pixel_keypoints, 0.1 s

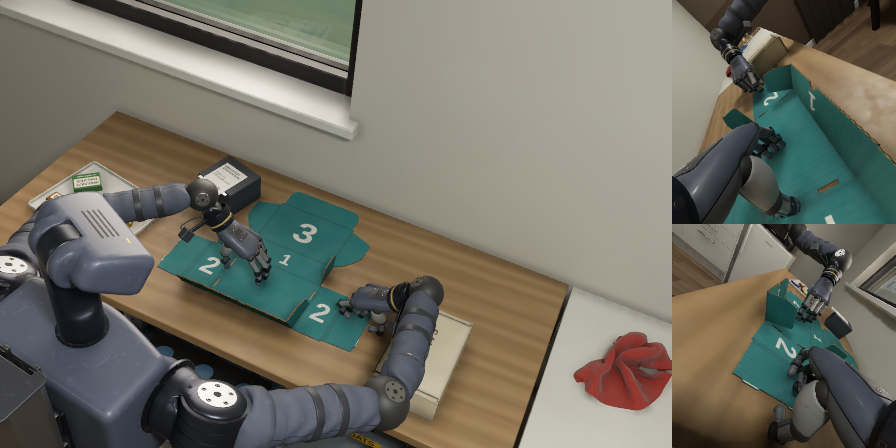R 51 230 1746, -20 65 73, -86 -47 18, 28, tips 16 17 107, 16 76 107, 6 44 74, -9 40 66, -22 39 59. L -221 115 1808, -6 70 71, -91 -33 24, 74, tips 8 -2 124, 19 -91 125, 3 -91 125, -12 -84 122, -28 -87 110. Base. Camera 2160, 8 -71 -70

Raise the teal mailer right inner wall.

R530601503525654503510640502t500500500i500500500m500500500r500500500l501500500 L405529507390571505419590508t507497501i501503501m501500501r500500500
